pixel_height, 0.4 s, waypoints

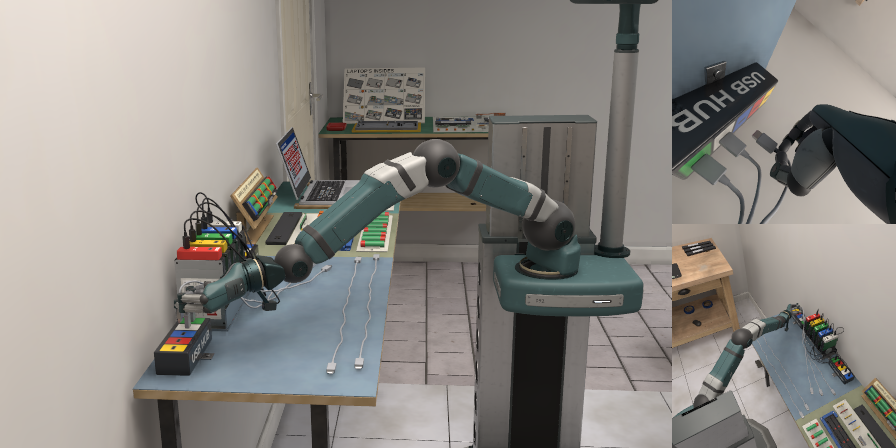R -320 561 1395, -96 12 24, -23 4 -97, 0, tips 18 35 106, 19 49 108, 7 45 63. Base. Camera 681, -1 29 96, 100 2 0

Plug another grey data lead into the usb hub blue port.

R174304110502500496500t501508496i502493494m500499500 B500500500
